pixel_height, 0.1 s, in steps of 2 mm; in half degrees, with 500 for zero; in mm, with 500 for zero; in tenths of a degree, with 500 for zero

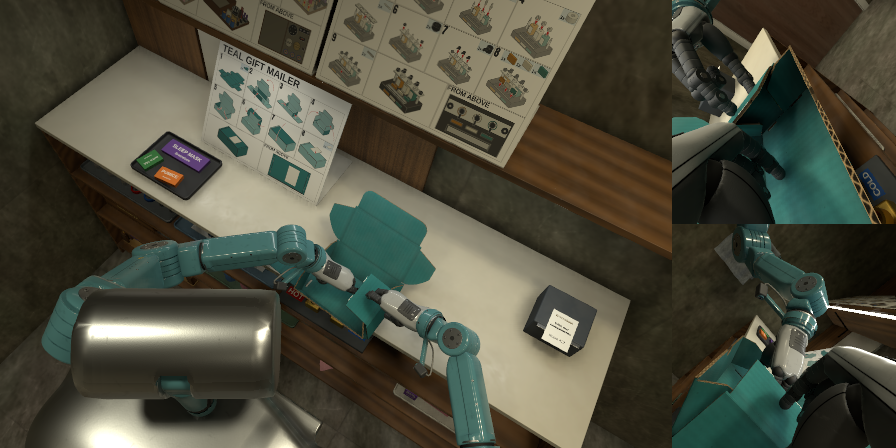R 150 1070 449, -28 88 40, -70 -47 55, 29, tips 15 17 124, 15 79 125, 6 44 74. L 59 1129 526, 9 97 23, -94 1 35, 46, tips 13 -5 124, 14 -88 126, 6 -44 73. Base. Camera 1945, 4 85 53, 100 -5 0

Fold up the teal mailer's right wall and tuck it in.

R386309442511500514501t500499500i500500500m500500500 L336286403499500501502t502501500i502499500m500500500 B500500500
